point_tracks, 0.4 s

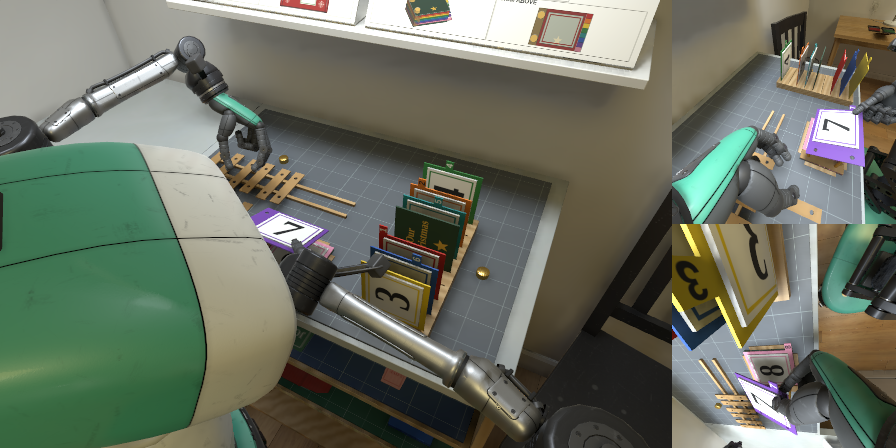R -70 44 754, -25 -56 79, 0 82 58, 0, tips 17 39 125, 16 54 125, 7 45 63, -10 43 56, -22 41 51. L -184 -118 872, -8 98 19, -97 -2 -26, 34, tips 15 -22 124, 24 -71 125, 6 -71 125, -10 -41 66, -22 -39 59. Base. Camera 667, -6 -70 -71
0: (308.9, 297.6, 0.660)
1: (293.9, 244.2, 0.748)
2: (294.5, 253.4, 0.760)
3: (0.017, 0.039, 0.125)
4: (0.016, 0.054, 0.125)
5: (0.007, 0.045, 0.063)
6: (-0.010, 0.043, 0.056)
7: (-0.022, 0.041, 0.051)
10: (243.7, 100.6, 0.849)
11: (227.5, 162.6, 0.865)
12: (255.4, 164.2, 0.879)
13: (0.015, -0.022, 0.124)
14: (0.024, -0.071, 0.125)
15: (0.006, -0.071, 0.125)
16: (-0.010, -0.041, 0.066)
17: (-0.022, -0.039, 0.059)
base: (0.000, 0.000, 0.000)

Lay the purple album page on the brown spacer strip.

0: (308.7, 297.5, 0.660)
1: (293.7, 244.1, 0.749)
2: (294.3, 253.2, 0.760)
3: (0.019, 0.052, 0.120)
4: (0.019, 0.042, 0.121)
7: (-0.021, 0.041, 0.052)
10: (236.1, 105.4, 0.831)
11: (223.2, 166.4, 0.876)
12: (250.5, 168.3, 0.877)
16: (-0.010, -0.040, 0.066)
17: (-0.021, -0.040, 0.059)
